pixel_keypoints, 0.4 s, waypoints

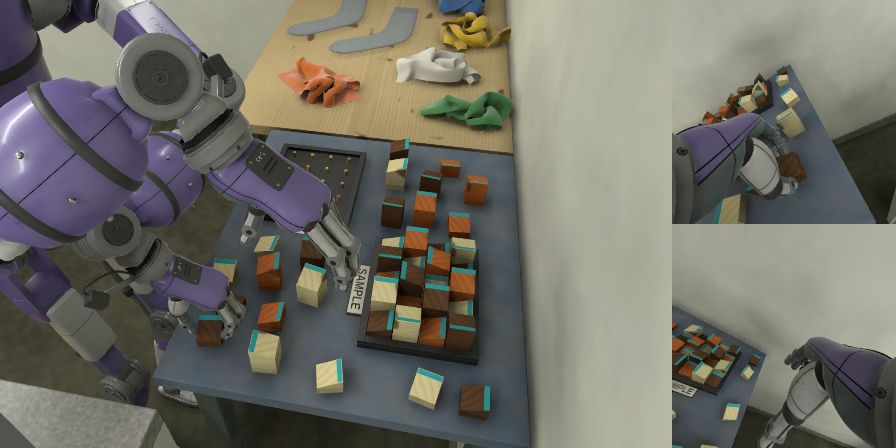R -41 28 566, 1 70 71, 94 23 -24, 96, tips 15 -12 123, 21 106 124, 4 106 125, -13 107 122. L -193 159 817, 0 70 71, -100 0 1, 32, tips 15 -23 124, 23 -70 125, 7 -70 125, -10 -41 61. Base. Camera 730, -1 -70 -71

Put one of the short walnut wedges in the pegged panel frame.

R453405500 L391479515391557518413566508t502477494i499511497m499511496r500499495
